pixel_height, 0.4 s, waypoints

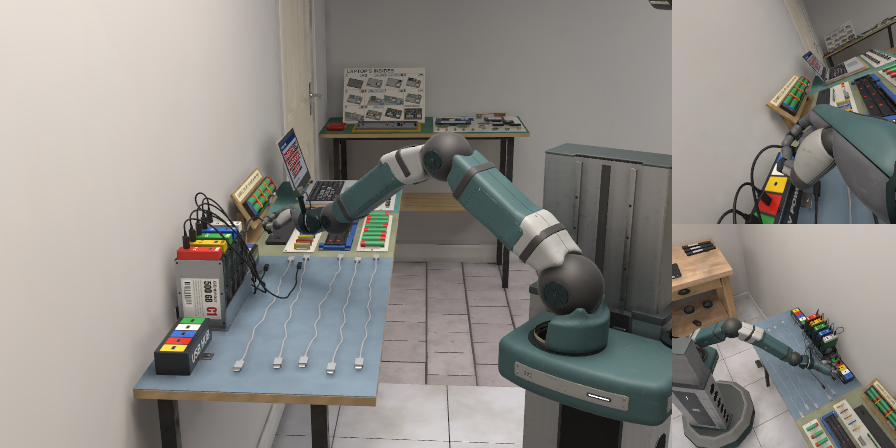R -200 558 1863, -95 31 9, 10 0 100, 0, tips 14 46 105, 18 59 107, 7 45 64. Base. Camera 681, -1 29 96, 100 2 0

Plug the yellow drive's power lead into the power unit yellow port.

R241231106489500519500t508520485i505481487m500500500 B500500500
